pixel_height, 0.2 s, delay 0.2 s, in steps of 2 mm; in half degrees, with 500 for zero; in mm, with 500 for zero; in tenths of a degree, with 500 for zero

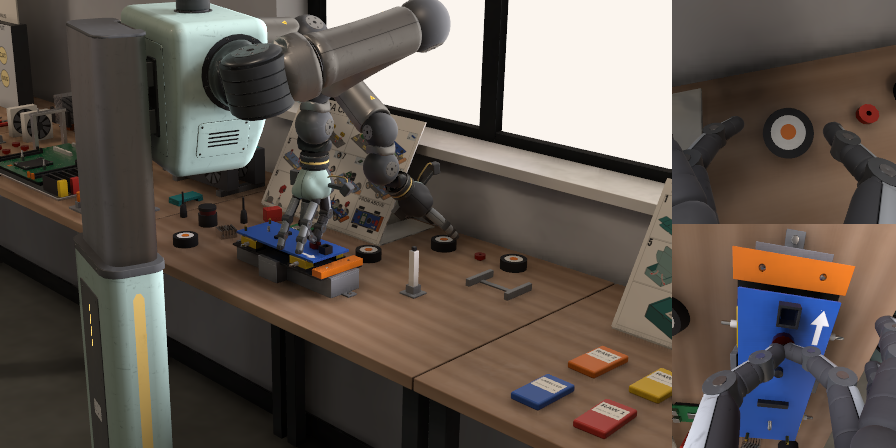R -44 740 2059, 0 100 0, -56 0 -83, 0, tips 0 -7 144, 23 86 140, 0 6 146, -23 86 141. L 236 791 2258, 60 70 38, 47 7 -88, 76, tips 0 47 144, 23 -103 129, 0 -46 146, -23 -103 129. Base. Camera 1623, 0 33 94, 100 0 0

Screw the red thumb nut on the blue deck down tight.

R314238437499606500500t500504499i500501500m500493498r500501500 L440225416500500500501t500500500i500500500m500500500r500500500 B500500500
